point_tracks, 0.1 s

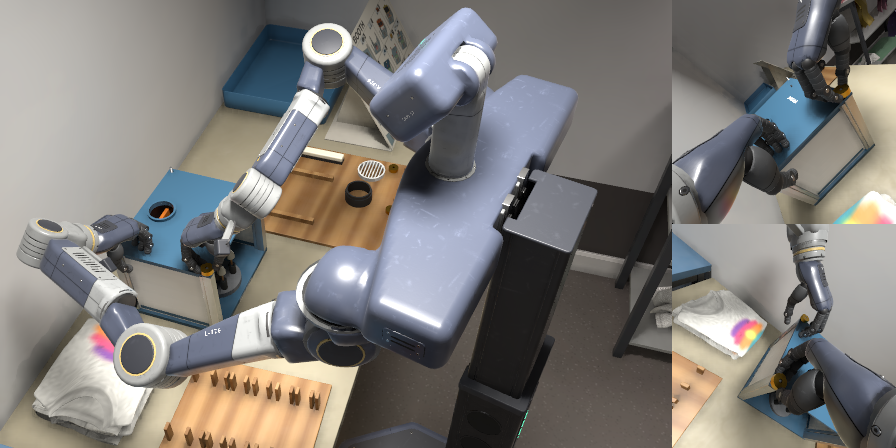R -248 82 1371, 1 69 72, -97 -18 18, 13, tips 9 33 123, 24 62 125, 6 59 124, -10 43 56, -22 42 51. L -390 66 1395, 11 54 84, -53 74 -41, 34, tips 15 -22 124, 21 -71 125, 4 -71 125, -12 -72 121, -27 -73 109. Base. Camera 2055, 0 -69 -72
0: (197.1, 222.1, 1.284)
1: (214.2, 267.1, 1.368)
2: (198.2, 263.8, 1.374)
3: (0.009, 0.033, 0.123)
4: (0.024, 0.062, 0.125)
5: (0.006, 0.059, 0.124)
6: (-0.010, 0.043, 0.056)
7: (-0.022, 0.042, 0.051)
10: (112.8, 223.5, 1.295)
11: (126.6, 267.1, 1.384)
12: (144.4, 246.2, 1.406)
13: (0.015, -0.022, 0.124)
14: (0.021, -0.071, 0.125)
15: (0.004, -0.071, 0.125)
16: (-0.012, -0.072, 0.121)
17: (-0.027, -0.073, 0.109)
base: (0.000, 0.000, 0.000)

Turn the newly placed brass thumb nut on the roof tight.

0: (196.5, 222.5, 1.284)
1: (210.6, 266.9, 1.369)
2: (200.6, 264.8, 1.373)
3: (0.028, 0.058, 0.113)
4: (0.021, 0.046, 0.119)
5: (0.006, 0.053, 0.121)
7: (-0.021, 0.041, 0.052)
10: (113.7, 226.0, 1.301)
11: (127.0, 270.2, 1.388)
12: (145.1, 249.3, 1.411)
15: (0.004, -0.073, 0.127)
